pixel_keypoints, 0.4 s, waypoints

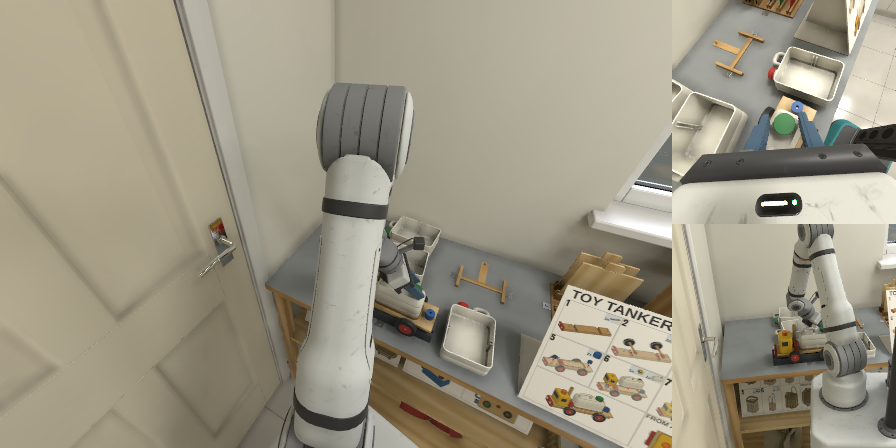R 216 169 773, 64 60 49, 1 62 -78, 40. Base. Head -51 39. Camera 1533, 0 -78 -63

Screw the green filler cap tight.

R564555484576581501583607501
